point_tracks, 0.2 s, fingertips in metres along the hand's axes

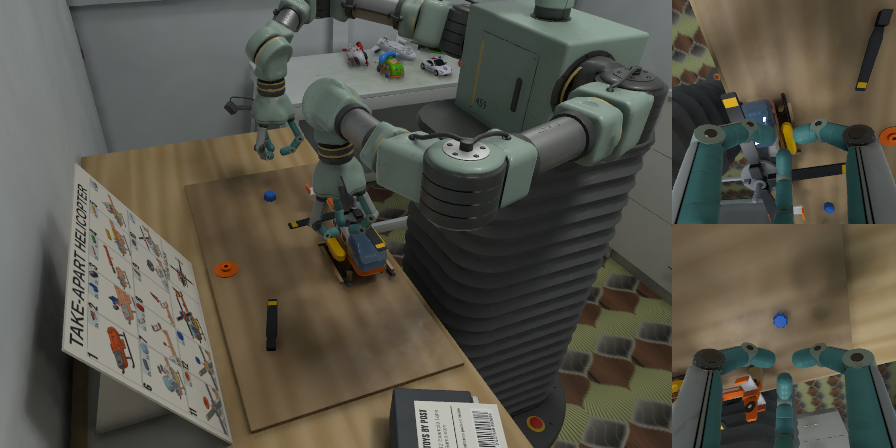R -140 -159 1179, -2 81 58, 45 -51 73, 22, tips 0 -19 133, 16 9 132, -16 10 132. L 13 14 931, 8 83 55, -78 39 -48, 22, tips 0 19 132, 16 -9 132, -16 -9 132. Base. Camera 686, 2 -81 -58
0: (271.3, 104.2, 1.109)
1: (269.1, 157.6, 1.164)
2: (278.9, 150.1, 1.194)
3 thumb: (0.000, -0.019, 0.133)
4 index: (0.016, 0.009, 0.132)
5 middle: (-0.016, 0.010, 0.132)
10: (336.9, 171.8, 0.865)
11: (333.0, 235.1, 0.921)
12: (350.9, 225.9, 0.941)
13 thumb: (0.000, 0.019, 0.132)
14 index: (0.016, -0.009, 0.132)
15 middle: (-0.016, -0.009, 0.132)
base: (0.000, 0.000, 0.000)

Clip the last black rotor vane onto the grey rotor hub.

0: (271.2, 104.2, 1.109)
1: (269.1, 157.6, 1.163)
2: (278.9, 150.1, 1.194)
3 thumb: (0.000, -0.020, 0.132)
10: (322.8, 190.9, 0.847)
11: (323.0, 254.8, 0.902)
12: (334.7, 241.2, 0.931)
15 middle: (-0.016, -0.010, 0.132)
